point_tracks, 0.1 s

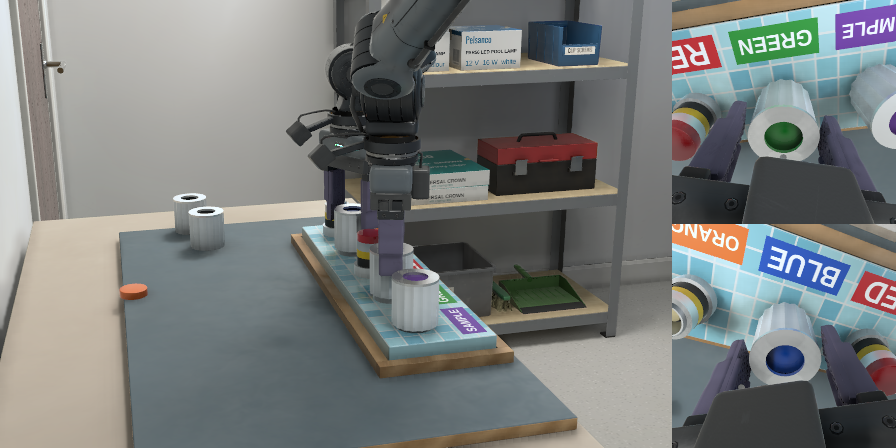R 24 -12 1340, 1 96 29, 67 21 -71, 64. L 70 40 1164, 2 96 29, -9 29 -95, 64. Base. Camera 474, -1 -96 -29
0: (351.3, 132.9, 1.305)
1: (332.5, 208.7, 1.370)
2: (371.9, 220.5, 1.311)
10: (391.0, 161.9, 1.129)
11: (389.6, 266.2, 1.124)
12: (391.9, 244.6, 1.204)
base: (0.000, 0.000, 0.000)

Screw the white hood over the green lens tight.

0: (351.4, 133.0, 1.305)
1: (327.1, 210.7, 1.361)
2: (377.2, 218.6, 1.320)
10: (391.0, 162.0, 1.129)
11: (400.1, 266.0, 1.124)
12: (382.1, 245.0, 1.204)
